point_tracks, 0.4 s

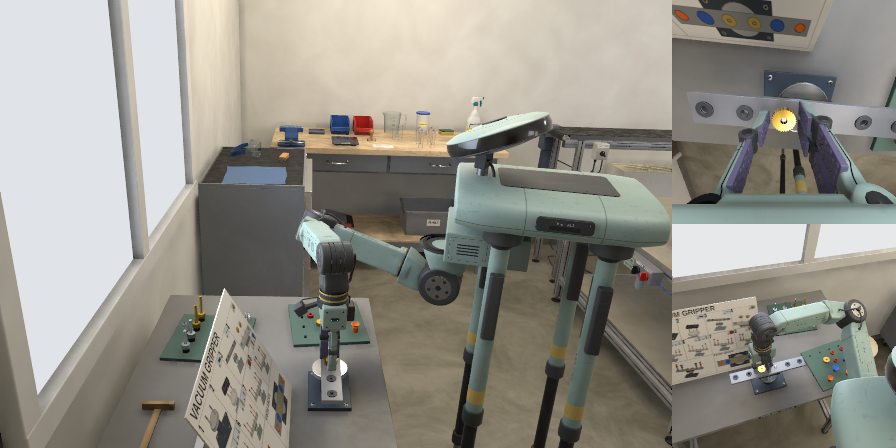R -12 300 1283, -4 93 36, -12 -36 92, 36. Base. Camera 860, 4 -93 -36
0: (331.7, 309.0, 1.240)
1: (331.3, 363.0, 1.257)
2: (328.4, 348.7, 1.309)
base: (0.000, 0.000, 0.000)

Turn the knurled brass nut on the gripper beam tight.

0: (331.7, 309.0, 1.240)
1: (340.3, 359.9, 1.270)
2: (319.5, 351.5, 1.297)
